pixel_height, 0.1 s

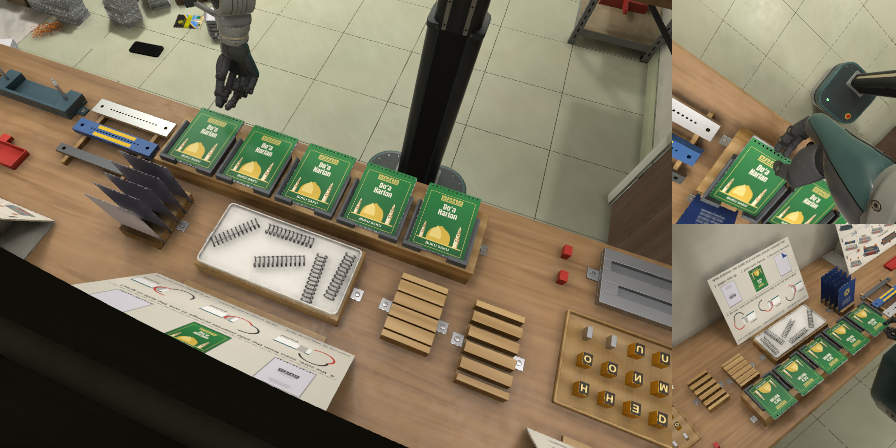R -249 726 725, -33 59 -74, 24 81 54, 11, tips 15 34 124, 24 59 126, 6 60 125, -10 40 66, -21 39 60. Base. Camera 817, 1 87 49, 100 -1 0

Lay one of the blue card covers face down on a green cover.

R218089125496520491499t500501500i500500499m501499500r500500500l500500500 B500500500
